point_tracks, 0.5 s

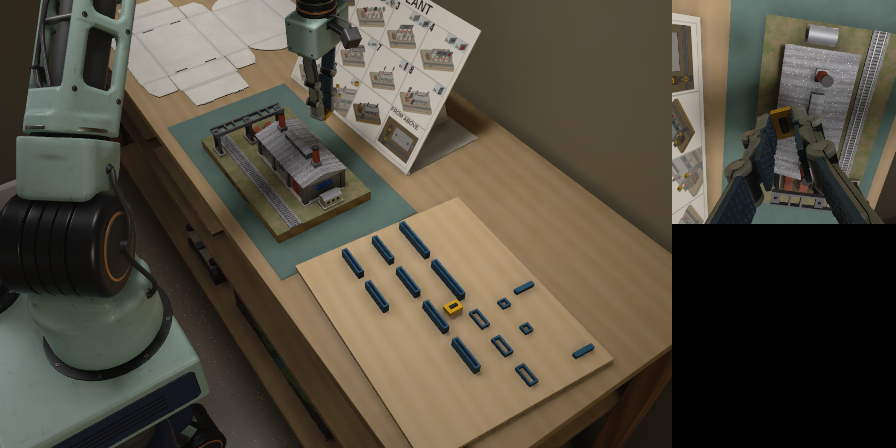R -25 -211 1149, 3 69 72, -56 61 -56, 17. Base. Camera 871, -2 -68 -73
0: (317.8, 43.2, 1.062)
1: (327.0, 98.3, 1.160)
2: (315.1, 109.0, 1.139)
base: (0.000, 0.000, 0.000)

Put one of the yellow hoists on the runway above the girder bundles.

0: (271.2, 20.4, 1.116)
1: (281.9, 77.7, 1.208)
2: (272.8, 81.6, 1.200)
